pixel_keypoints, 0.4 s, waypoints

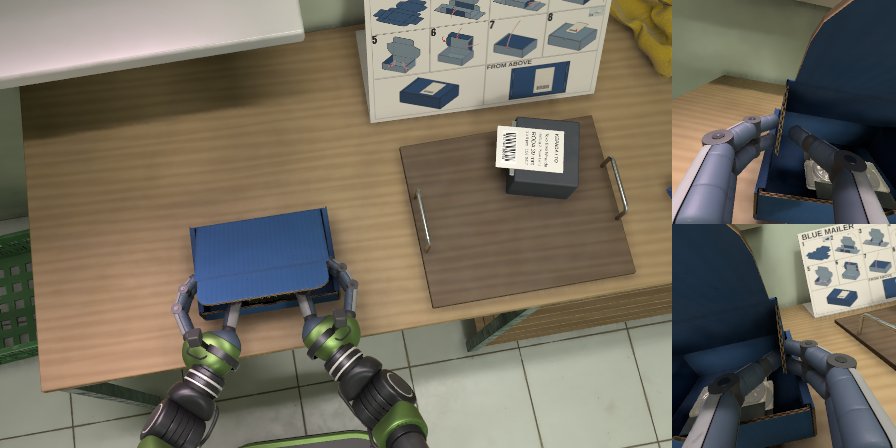R -16 73 1283, -9 -89 45, 99 -4 11, 0, tips 0 -7 144, 12 7 146, -12 7 146. L -212 98 1273, -18 -88 45, 98 -21 -2, 11, tips 0 14 145, 12 -14 146, -12 -14 147. Base. Camera 1354, 0 -27 -96

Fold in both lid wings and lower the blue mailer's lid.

R495670500483566500495565500t500514493i500488495m500487494 L376694500380586500358593500t500502500i500498501m500498500 B500500500
